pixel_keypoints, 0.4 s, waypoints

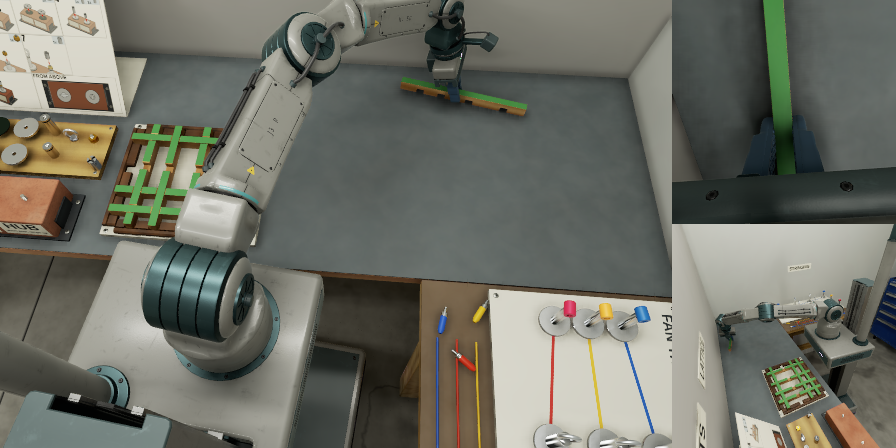R 268 -293 1147, 31 52 79, -30 85 -44, 14. Base. Camera 1762, -2 -46 -89

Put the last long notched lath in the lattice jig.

R596219450606281452605291457
